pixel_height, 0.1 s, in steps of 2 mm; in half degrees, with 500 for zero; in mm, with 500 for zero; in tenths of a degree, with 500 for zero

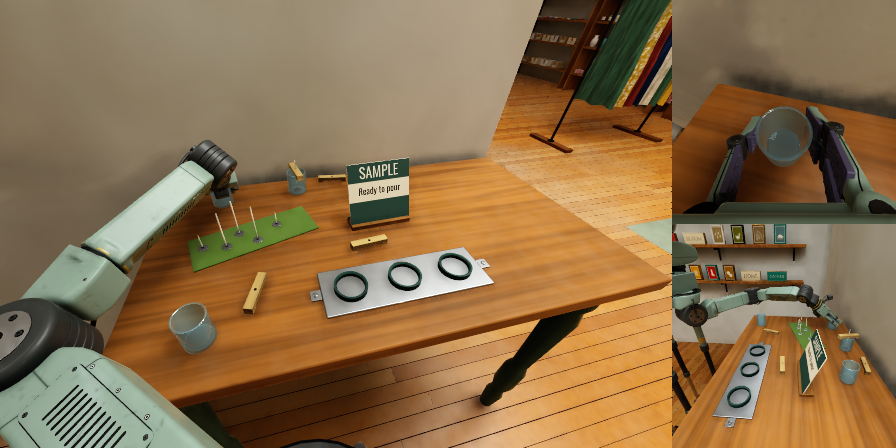R -326 403 658, -35 64 68, 89 0 46, 54. Base. Camera 1289, 0 63 78, 100 0 0

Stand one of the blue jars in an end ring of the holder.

R219179458500500500495 B500500500
